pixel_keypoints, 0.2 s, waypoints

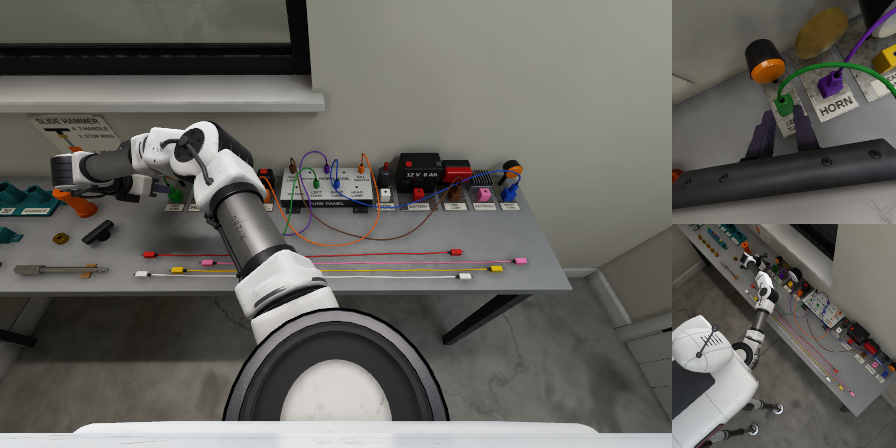R -490 -99 765, 12 0 99, 98 18 -12, 24. Base. Head 0 55. Camera 1450, 0 -57 -82

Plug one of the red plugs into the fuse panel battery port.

R264423417302439430316444428 B500500500 E499500
